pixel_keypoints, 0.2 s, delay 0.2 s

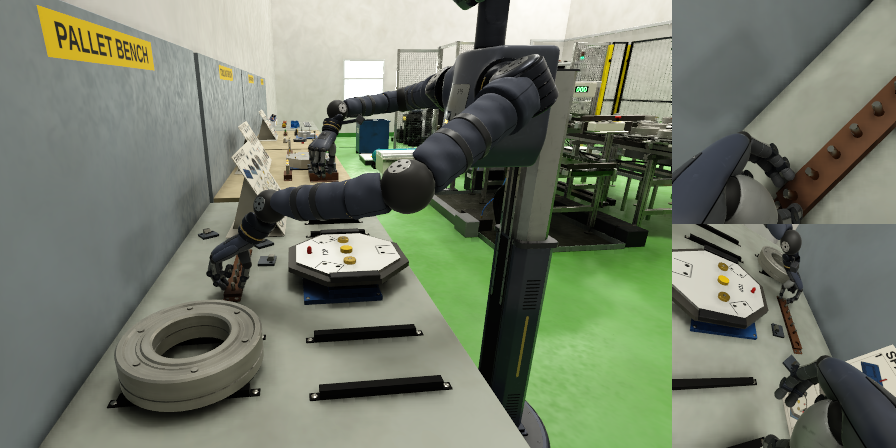R -35 -177 1353, 1 95 33, -52 28 -81, 38, tips 15 20 124, 24 73 126, 6 73 125, -10 40 65, -22 39 59. L -244 139 938, 0 95 32, 100 2 -7, 24, tips 15 -27 124, 23 -67 125, 6 -67 125, -10 -40 66, -22 -39 60. Base. Camera 463, 0 -95 -32

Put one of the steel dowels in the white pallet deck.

R488368500494419503483423497t500500500m500500500r500500500l500500499 L392515500404587500389586500t500496500i500504500m500504500r500500500l500500500 B500500500
